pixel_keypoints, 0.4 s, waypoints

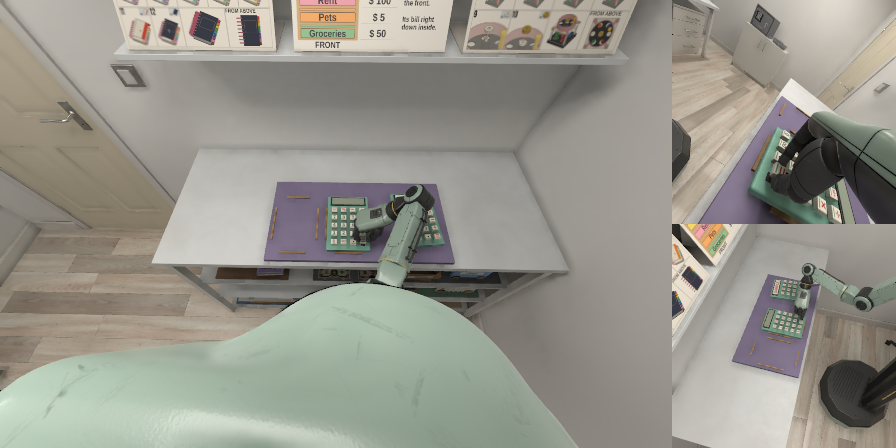R 100 53 951, -9 52 85, -99 -10 -5, 7, tips 20 38 149, 21 73 150, 8 54 76, -13 52 68. Base. Camera 1754, 0 -53 -85

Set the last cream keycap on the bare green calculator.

R533497514528524511524523512t501507498i501493498m500500500r500499500
